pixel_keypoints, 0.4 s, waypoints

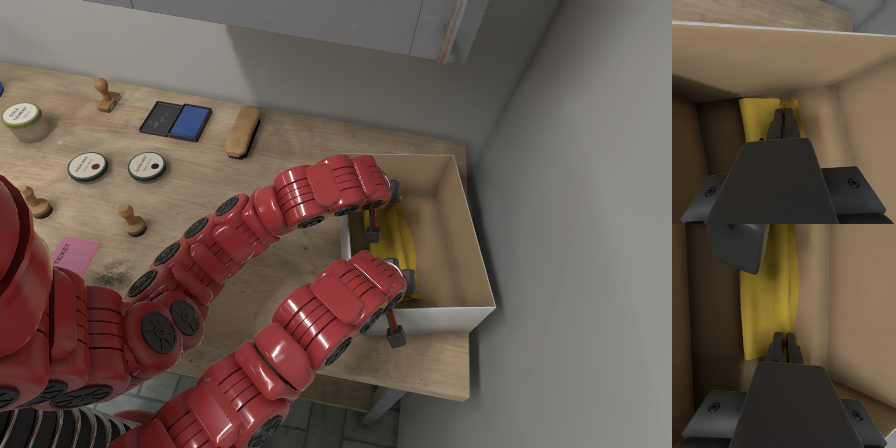R 128 114 763, 35 14 93, 93 -16 -32, 6. L 115 -49 878, 30 7 95, 95 -9 -30, 3. Camera 1599, 7 -55 -83

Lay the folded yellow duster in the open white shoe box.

R552589500553591505579586495 L540453501563463496539467506
